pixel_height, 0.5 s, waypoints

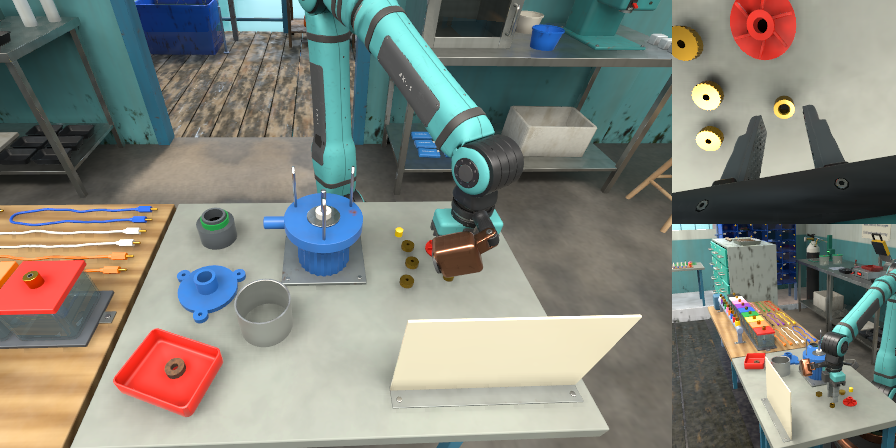R 243 535 494, 0 100 0, 100 0 4, 36. Camera 582, 1 66 75, 100 -2 0

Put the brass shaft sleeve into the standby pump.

R449272013500500500500
